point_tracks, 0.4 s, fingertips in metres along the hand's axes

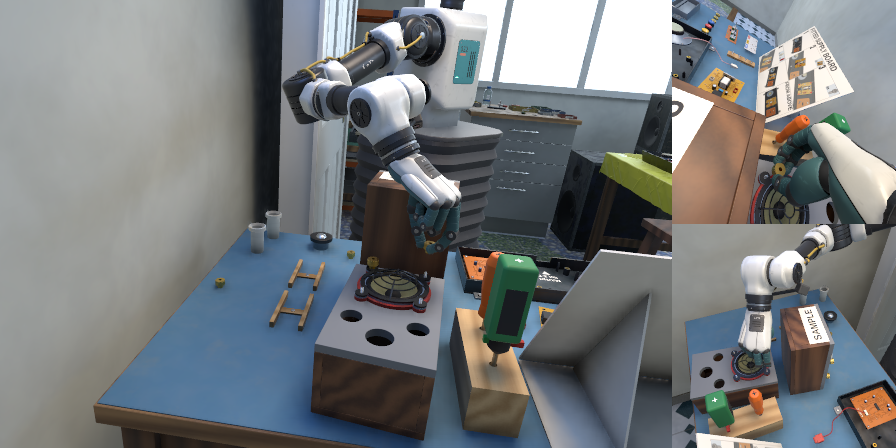R 144 28 715, -6 93 37, 83 26 -50, 7, tips 16 36 124, 25 61 125, 6 56 125, -10 43 56, -22 42 51. Base. Camera 456, 7 -93 -36
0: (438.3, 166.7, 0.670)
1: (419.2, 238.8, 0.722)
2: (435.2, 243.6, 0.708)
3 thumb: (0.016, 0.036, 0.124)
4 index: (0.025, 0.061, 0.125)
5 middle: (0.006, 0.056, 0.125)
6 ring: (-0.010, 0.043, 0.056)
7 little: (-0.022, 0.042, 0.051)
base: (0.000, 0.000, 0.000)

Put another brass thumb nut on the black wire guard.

0: (437.1, 166.2, 0.671)
1: (420.1, 238.9, 0.721)
2: (432.0, 242.4, 0.711)
3 thumb: (0.018, 0.055, 0.117)
4 index: (0.021, 0.046, 0.120)
5 middle: (0.006, 0.051, 0.122)
7 little: (-0.021, 0.041, 0.052)
base: (0.000, 0.000, -0.002)
